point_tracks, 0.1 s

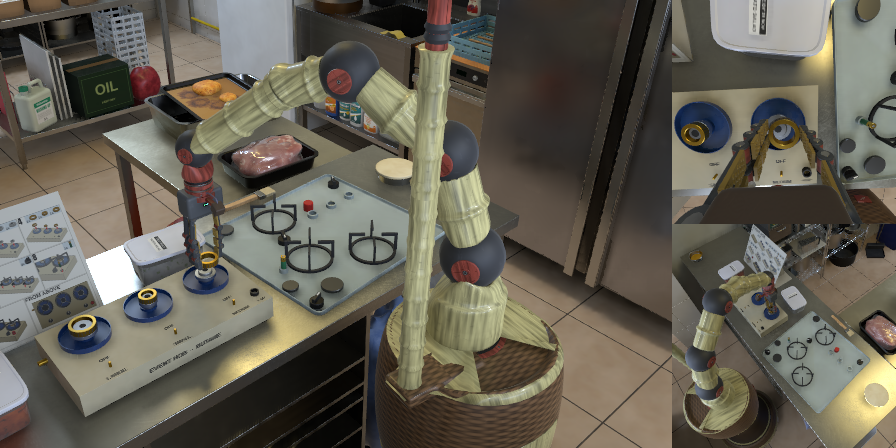R -305 70 1622, -1 84 55, 75 -35 55, 48. Camera 1960, 1 -84 -54
0: (200.8, 209.8, 1.556)
1: (193.1, 258.3, 1.603)
2: (218.0, 247.4, 1.641)

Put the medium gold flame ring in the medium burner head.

0: (197.7, 215.2, 1.549)
1: (191.4, 263.3, 1.597)
2: (213.5, 253.6, 1.631)
